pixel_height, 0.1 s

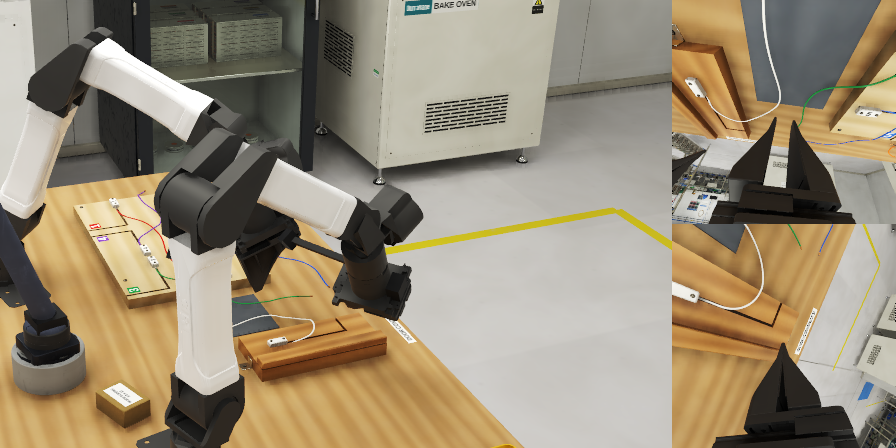R 64 835 1427, 18 84 52, 35 -55 76, 0. L -84 854 1514, 38 92 9, -32 4 95, 20. Camera 914, 2 44 90, 100 -5 0

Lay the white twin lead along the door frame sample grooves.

R350303080 L253284058502502499500
